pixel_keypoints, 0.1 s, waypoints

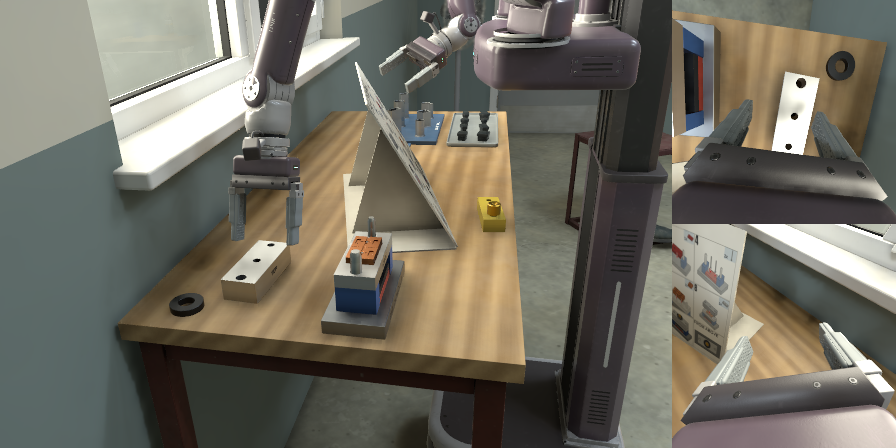R 152 -365 1440, -78 60 -16, -56 -57 61, 94. L -112 17 913, -4 99 10, -95 -7 30, 84. Base. Camera 471, -6 -91 -41

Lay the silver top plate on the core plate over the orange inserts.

R596240500574294500546266499 L420409515389517514448525515 B501499500
